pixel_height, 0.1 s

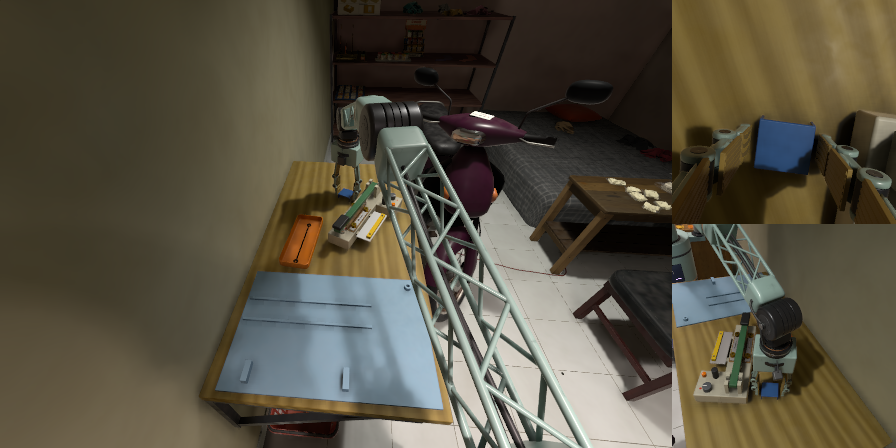R 49 729 1017, 0 100 0, 87 0 -50, 78. Camera 760, 0 68 74, 100 0 0

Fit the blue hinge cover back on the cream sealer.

R346191029500500500500
